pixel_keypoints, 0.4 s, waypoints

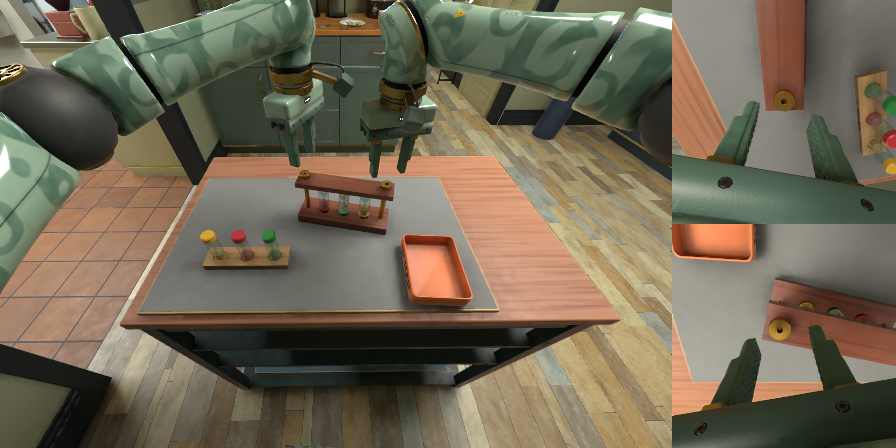R 99 -108 473, 0 67 74, -97 18 -16, 46. L -67 -142 493, 1 66 75, -46 67 -59, 45. Camera 1234, 0 -67 -74

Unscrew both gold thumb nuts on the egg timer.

R563321507568417493534417518 L458301508454406514478386498
